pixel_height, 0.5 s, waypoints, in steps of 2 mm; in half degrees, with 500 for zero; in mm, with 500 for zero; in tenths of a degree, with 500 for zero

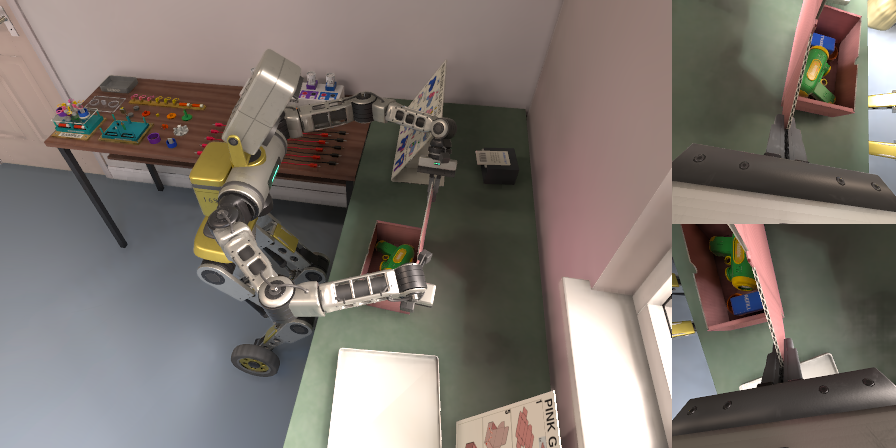R 140 1014 633, 10 93 34, 96 0 -28, 2. L 245 1015 997, -16 83 -54, -96 0 28, 2. Base. Camera 1942, -4 75 66, 100 5 0

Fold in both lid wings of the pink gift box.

R397294463500555499498 L419197463501445500498 B500500500
